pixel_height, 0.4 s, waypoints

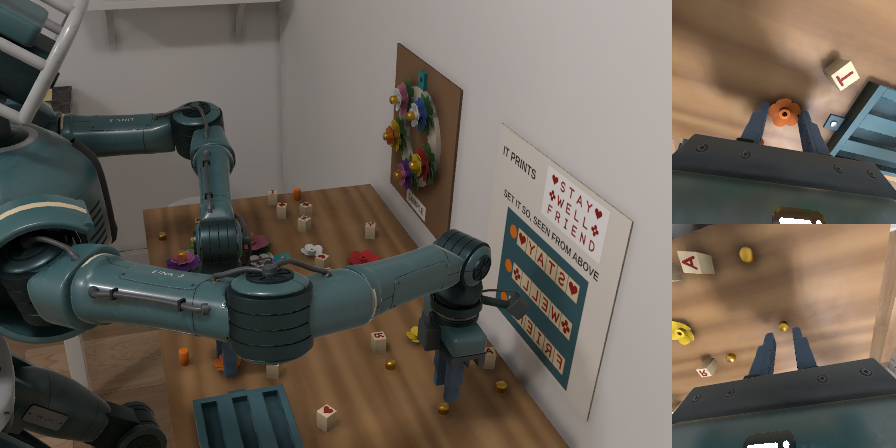R 165 702 821, -1 100 0, 27 0 -96, 25. L -160 738 918, 0 100 0, 34 0 -94, 42. Base. Camera 753, 1 48 88, 100 -1 0

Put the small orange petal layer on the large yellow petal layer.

L224334054500497500497 B500500500
